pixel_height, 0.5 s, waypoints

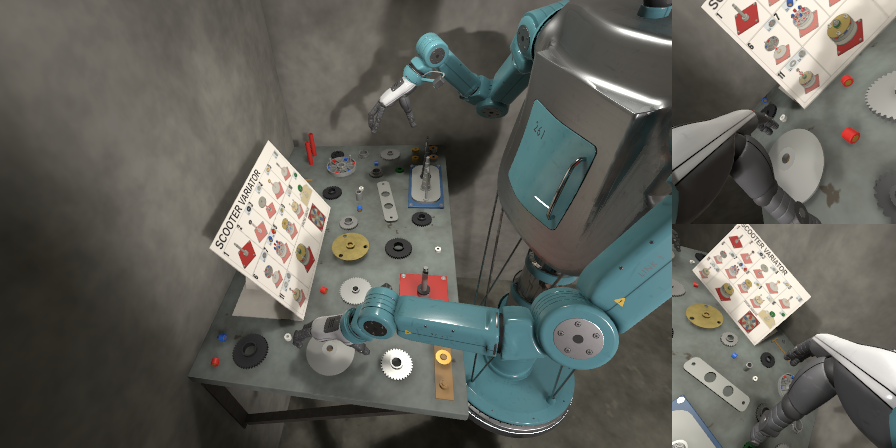R 110 520 947, 0 100 0, -100 0 -4, 96, tips 15 -12 123, 21 106 124, 4 106 125. L -94 724 368, -4 100 1, 98 4 -22, 96, tips 15 26 114, 21 -120 115, 4 -121 116. Base. Camera 757, -8 69 72, 99 12 0

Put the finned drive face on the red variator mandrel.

R392125237 L333350013t500501499i500500500m500500500 B500500500
